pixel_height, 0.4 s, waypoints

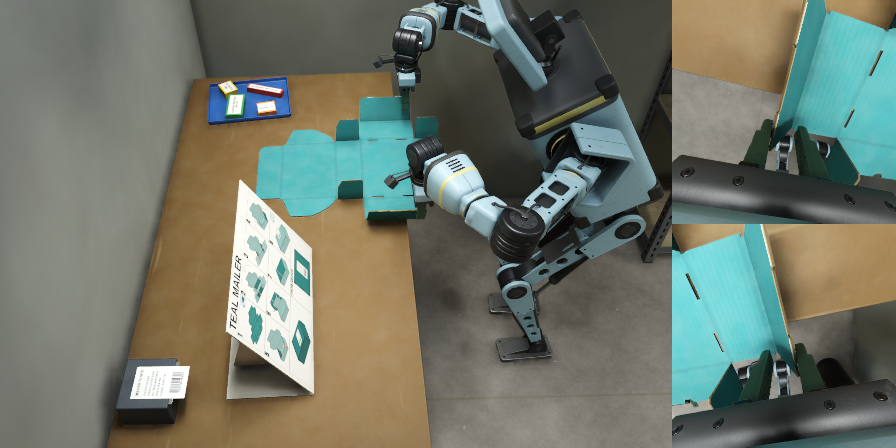R 166 1263 1669, -1 100 -5, -1 5 100, 29. L 174 1262 1208, 0 100 7, -3 -7 100, 29. Base. Camera 1323, -3 74 68, 100 4 0

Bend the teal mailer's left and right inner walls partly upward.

R403103068506500499471 L418201068493501500471 B500500500
